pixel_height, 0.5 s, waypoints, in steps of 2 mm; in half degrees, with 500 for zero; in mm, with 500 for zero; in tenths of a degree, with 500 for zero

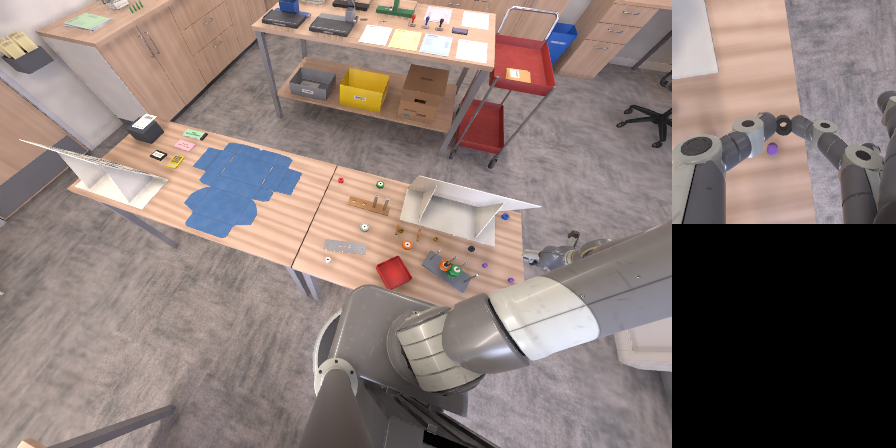R 748 814 279, 19 94 29, 86 -2 -51, 11, tips 0 -19 175, 30 97 176, 0 16 177, -30 95 176. Base. Camera 1723, 0 88 48, 100 0 0

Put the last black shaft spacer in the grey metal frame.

R524274472500571500489t500509496i500499500m500486494r500500500 B500500500
